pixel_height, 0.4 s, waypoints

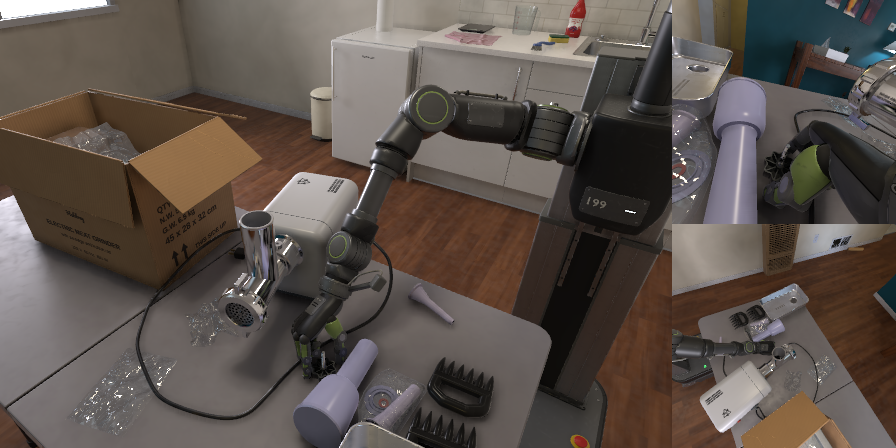R -26 664 527, 20 91 -37, -87 -1 -49, 35, tips 16 16 113, 17 83 113, 6 50 71, -12 46 63, -26 44 58. Camera 681, 0 56 83, 100 0 0

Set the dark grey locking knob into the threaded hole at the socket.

R321364017501500500493t500506500i500494500m500500500r500500500l500500500
